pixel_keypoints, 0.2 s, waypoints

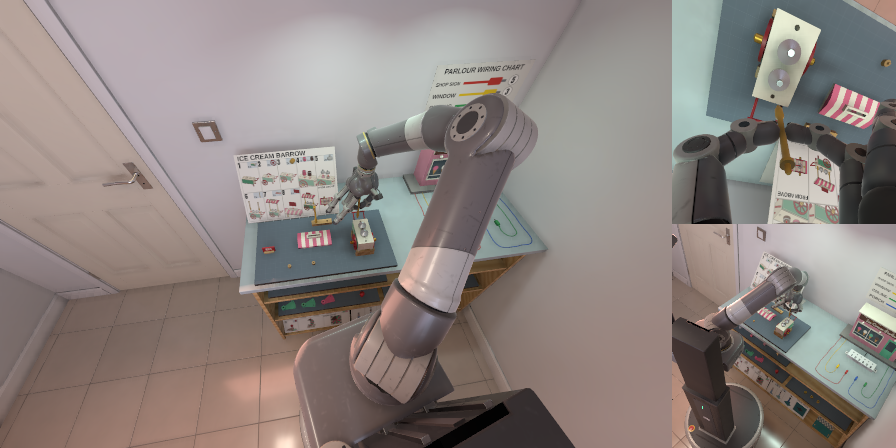R 85 -62 959, -8 65 76, -89 29 -35, 4, tips 0 -17 158, 30 112 168, 0 10 160, -30 110 167. Base. Head -21 52. Camera 882, 0 -62 -78

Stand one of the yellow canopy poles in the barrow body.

R530443503525478500523478504t500502499i500505496m500497499r500500500 B500500500 E500500
